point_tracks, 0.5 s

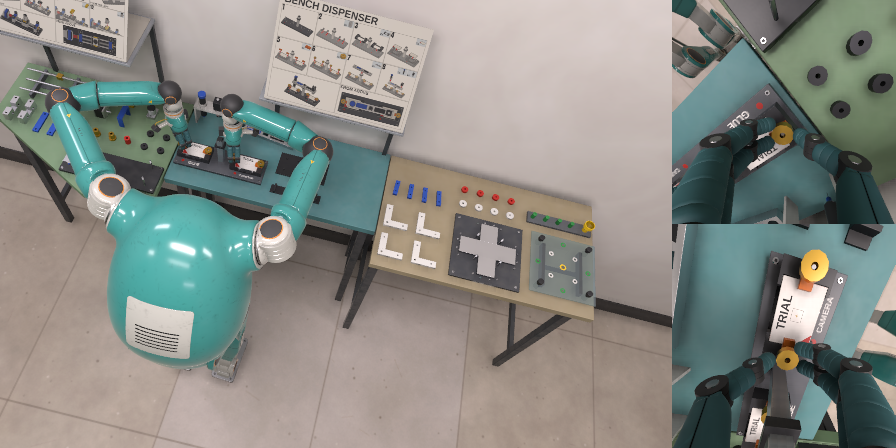R -346 -238 1916, -12 52 84, 10 85 -52, 21, tips 0 -18 144, 12 19 146, -12 21 146. L -527 -281 1911, -9 51 86, -59 -72 36, 19, tips 0 19 145, 12 -17 147, -12 -18 147. Base. Camera 2462, 13 -47 -87
0: (232.3, 129.7, 1.815)
1: (233.3, 148.4, 1.926)
2: (233.4, 157.9, 1.905)
3: (0.000, -0.018, 0.144)
4: (0.012, 0.019, 0.146)
5: (-0.012, 0.021, 0.146)
10: (174.4, 116.7, 1.808)
11: (177.0, 136.5, 1.918)
12: (182.6, 144.1, 1.904)
13: (0.000, 0.019, 0.145)
14: (0.012, -0.017, 0.147)
15: (-0.012, -0.018, 0.147)
base: (0.000, 0.000, 0.000)

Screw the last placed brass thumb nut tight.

0: (231.3, 129.8, 1.814)
1: (232.1, 150.9, 1.920)
2: (234.1, 155.4, 1.911)
3: (0.000, -0.003, 0.139)
4: (0.012, 0.007, 0.143)
5: (-0.012, 0.009, 0.142)
10: (176.2, 116.2, 1.809)
11: (180.4, 137.7, 1.916)
12: (180.5, 142.4, 1.906)
13: (0.000, 0.005, 0.140)
14: (0.012, -0.007, 0.143)
15: (-0.012, -0.007, 0.143)
